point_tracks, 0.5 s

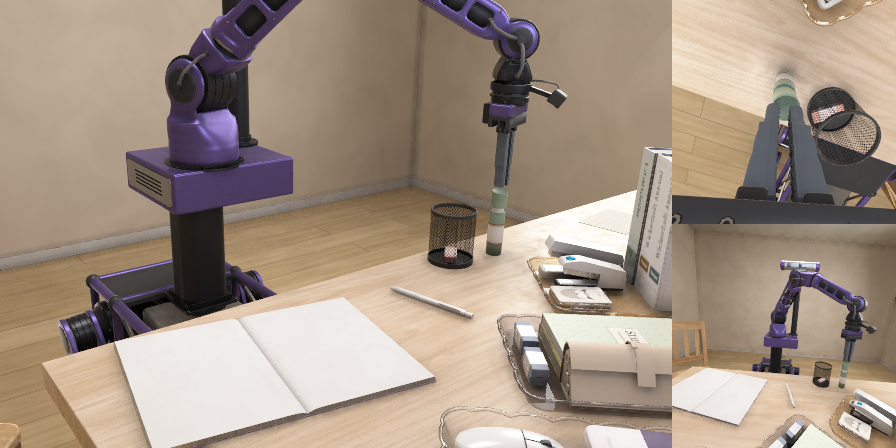R 298 -81 1183, -2 94 33, -58 26 -77, 8. Camera 1193, 2 -95 -32
0: (507.4, 111.4, 1.143)
1: (503.6, 176.5, 1.194)
2: (497.6, 179.8, 1.172)

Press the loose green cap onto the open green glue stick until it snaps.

0: (506.9, 114.7, 1.145)
1: (505.4, 181.0, 1.187)
2: (495.0, 181.4, 1.183)
